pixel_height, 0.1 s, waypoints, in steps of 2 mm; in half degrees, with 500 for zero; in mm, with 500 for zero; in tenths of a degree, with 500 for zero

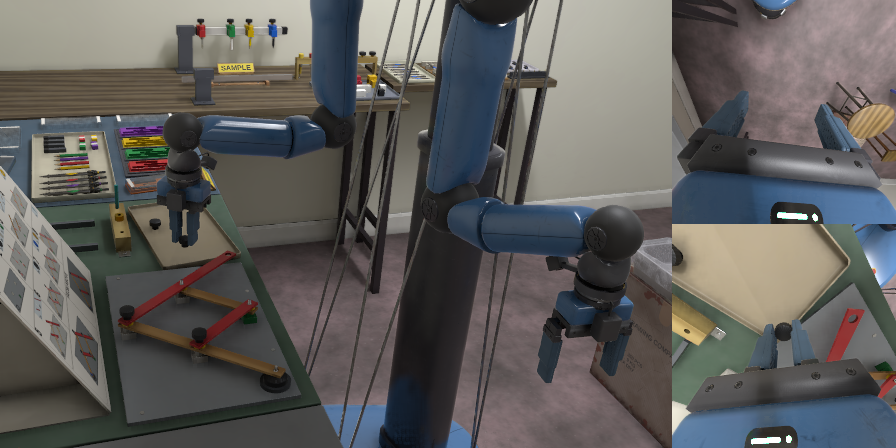R -252 741 1365, 0 100 0, 97 0 -25, 23. L 405 666 904, 0 100 0, 97 0 25, 94. Base. Camera 1604, 3 45 89, 100 -7 0

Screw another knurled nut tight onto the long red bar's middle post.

R185241437499466500493 L577367469 B501499500
